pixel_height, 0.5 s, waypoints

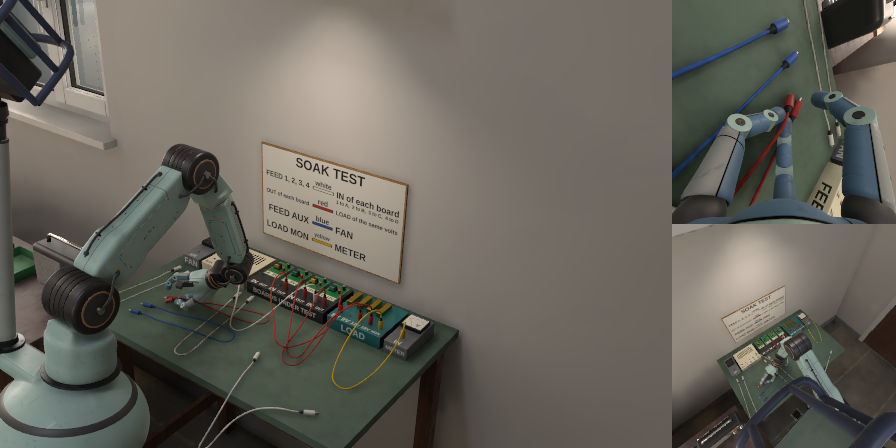R -409 1105 1701, -72 63 31, 5 -40 92, 23, tips 0 -7 146, 38 22 149, -6 4 146. Base. Camera 1131, 1 45 89, 100 -3 0

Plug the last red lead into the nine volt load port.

R178298026500500500485t500501500i482489500m501499499 B500500500
